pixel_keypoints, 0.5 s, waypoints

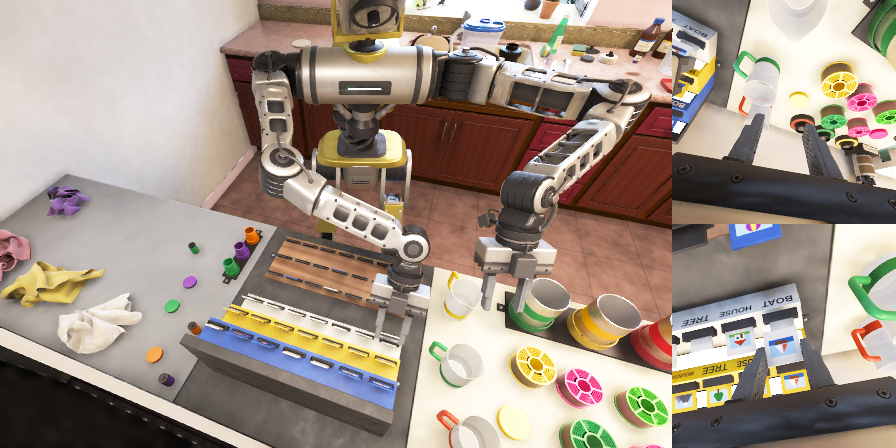R 114 232 639, -15 94 31, 95 22 -23, 38. L 305 145 557, 0 94 35, 100 3 -7, 46. Base. Camera 714, -3 -65 -76

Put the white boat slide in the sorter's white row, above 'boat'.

R565597496541666496566677498 L677527501 B500500500
